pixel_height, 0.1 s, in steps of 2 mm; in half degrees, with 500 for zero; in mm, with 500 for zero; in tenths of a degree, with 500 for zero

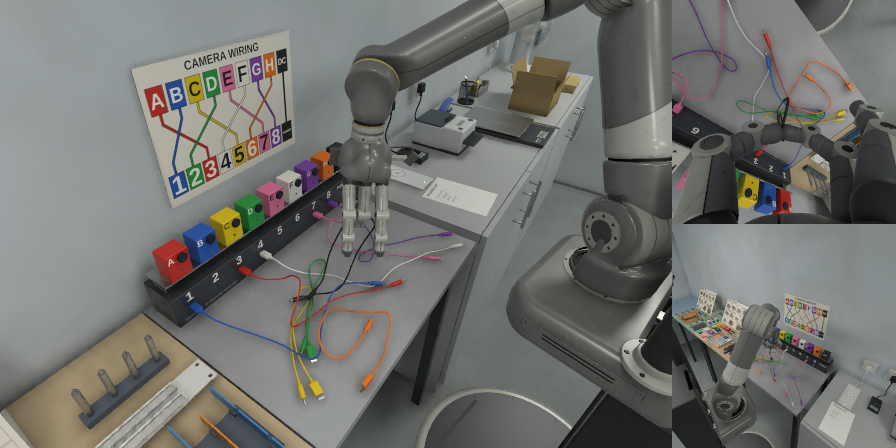R 47 479 653, -7 99 -9, 9 -8 -99, 0, tips 0 -12 157, 30 94 176, 0 6 159, -30 95 176. Base. Camera 1558, 0 60 80, 100 -1 0

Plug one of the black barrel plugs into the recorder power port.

R356216542500500500501t500508496i500500500m500487492r500500500
